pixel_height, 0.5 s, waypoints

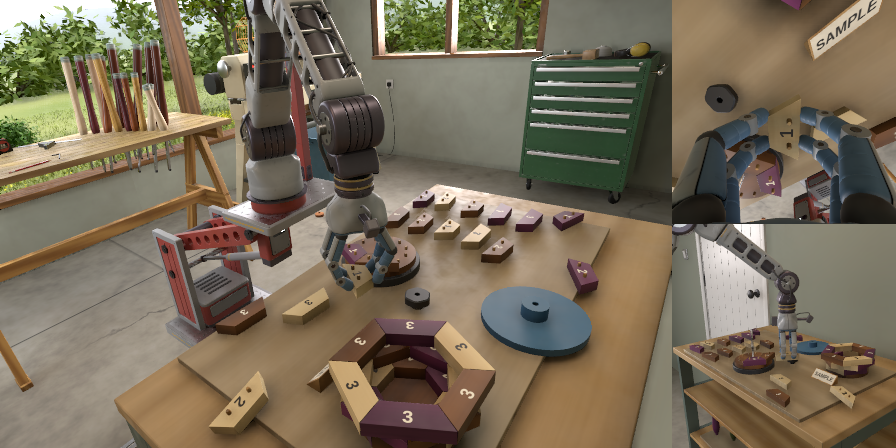R 7 384 600, -1 100 1, -96 0 -27, 31, tips 18 -24 146, 18 24 146, -18 23 146, -18 -24 146. Base. Camera 472, -4 43 90, 100 8 0

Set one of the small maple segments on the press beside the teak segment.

R378253105501397498485t500508498i500488497m500488497r500512497 B500500500
